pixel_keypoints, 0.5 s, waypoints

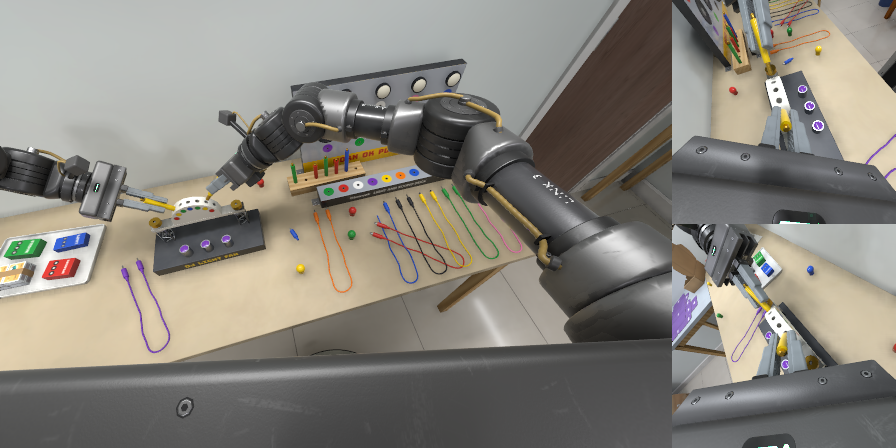R -270 -85 597, -80 40 45, 12 -62 77, 11. L -393 -43 597, 80 23 56, -12 97 -23, 11. Base. Camera 639, 0 -54 -84

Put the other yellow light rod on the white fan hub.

R411409515375452521379444507 L251443493318484490324454496
